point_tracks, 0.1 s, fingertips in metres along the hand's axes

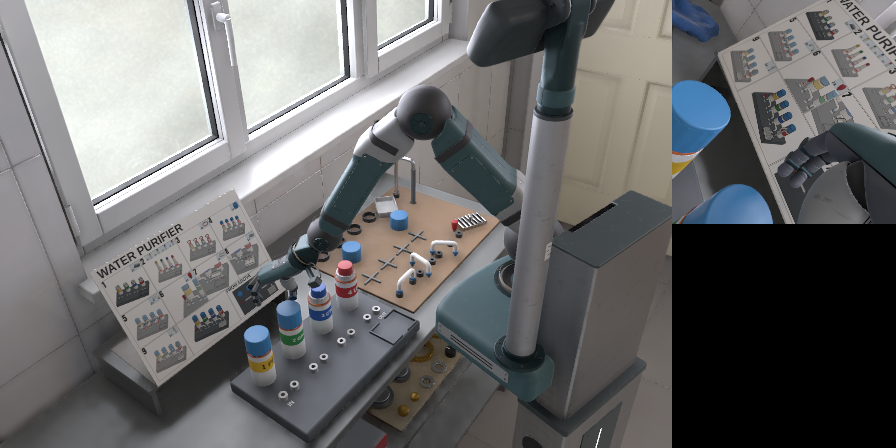R -140 181 1500, -1 77 63, -99 -9 10, 57, tips 3 16 123, 21 88 125, 4 88 125. Base. Camera 1166, -6 -82 -57
0: (272.4, 262.8, 1.424)
1: (291.4, 302.3, 1.496)
2: (259.0, 298.8, 1.504)
3 thumb: (0.003, 0.016, 0.123)
4 index: (0.021, 0.088, 0.125)
5 middle: (0.004, 0.088, 0.125)
base: (0.000, 0.000, 0.000)

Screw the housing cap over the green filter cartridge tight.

0: (280.1, 274.5, 1.399)
1: (306.3, 308.7, 1.479)
2: (265.8, 310.8, 1.481)
3 thumb: (0.012, -0.001, 0.124)
